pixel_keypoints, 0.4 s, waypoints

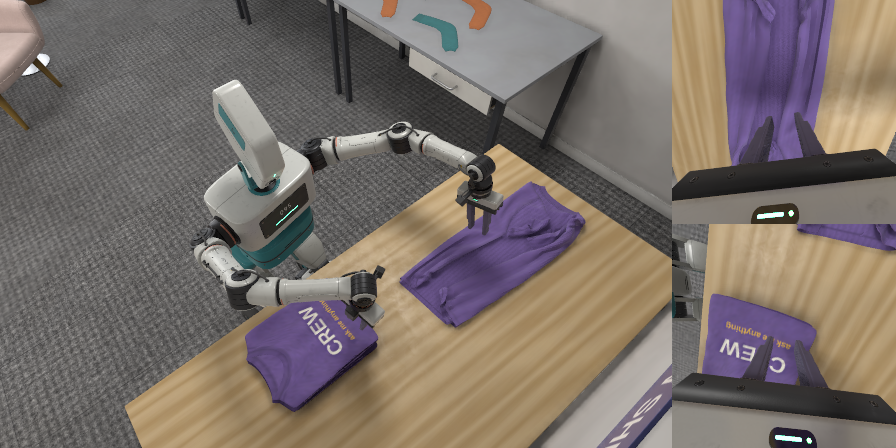R 62 279 1249, -2 49 87, 73 60 -33, 39. L 465 11 1399, 21 65 73, -72 -40 57, 39. Base. Camera 2097, -8 -57 -82

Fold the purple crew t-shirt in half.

R523622499512631499527652500 L641467499632499499648510499 B500500533
